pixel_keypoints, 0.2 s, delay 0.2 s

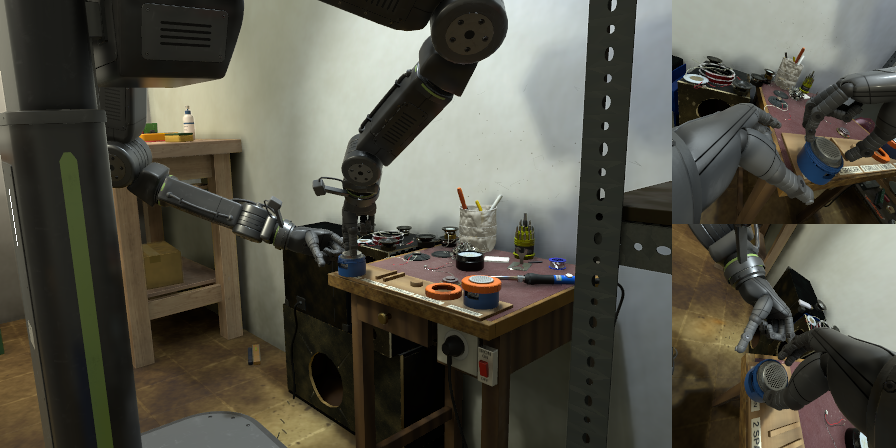R 31 47 1021, 2 98 19, -7 -19 98, 44, tips 13 11 104, 20 68 105, 5 67 105, -8 33 54, -17 32 48. L 8 68 1070, 62 54 -57, -74 15 -65, 61, tips 12 11 103, 13 -89 104, 5 -36 62, -9 -34 55, -18 -33 50. Base. Camera 858, -4 -98 -19

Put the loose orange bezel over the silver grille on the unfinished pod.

R529435471531539461529524481t499489500i500511500m500511500r500500502l500500501 L468501500489555502516543498t500499500i500500500m500500500r500500500l500500499 B500500500
